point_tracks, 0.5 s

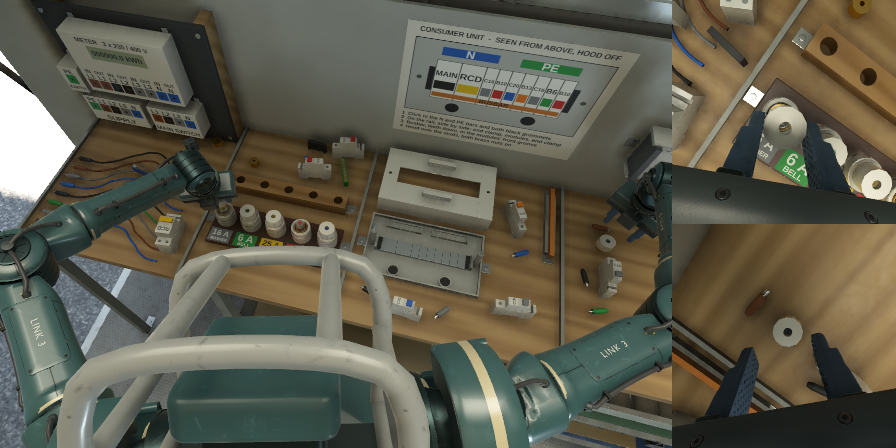R 625 7 969, 16 40 90, 60 69 -41, 49. L -268 -58 1006, -4 18 98, 99 -12 6, 35. Base. Camera 943, -1 -51 -86
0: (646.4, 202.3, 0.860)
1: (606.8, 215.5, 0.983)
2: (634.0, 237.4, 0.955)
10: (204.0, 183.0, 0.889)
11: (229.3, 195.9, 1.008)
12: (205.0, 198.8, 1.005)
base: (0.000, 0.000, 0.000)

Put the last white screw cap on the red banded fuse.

0: (638.8, 211.2, 0.888)
1: (601.1, 222.6, 1.011)
2: (627.6, 243.8, 0.983)
10: (203.9, 182.9, 0.889)
11: (221.6, 196.8, 1.007)
12: (212.7, 197.8, 1.006)
